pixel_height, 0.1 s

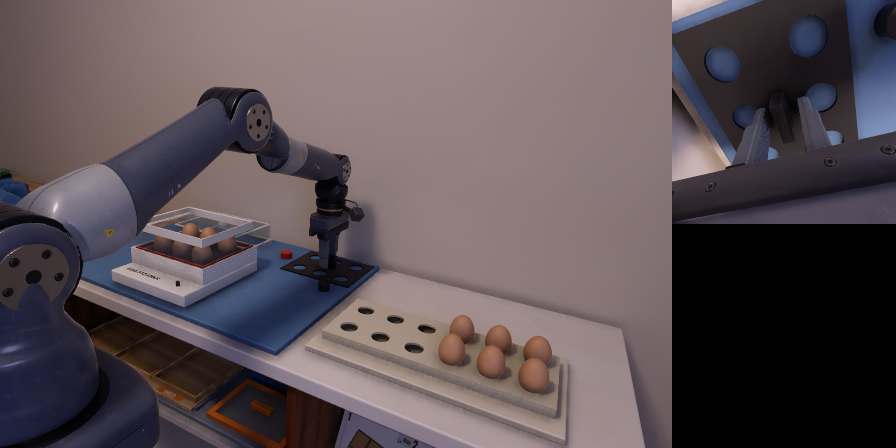R 2 393 974, 0 100 0, -47 0 -88, 30. Base. Camera 426, 2 29 96, 100 -6 0

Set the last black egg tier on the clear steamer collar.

R327259034500500500470 B500500500
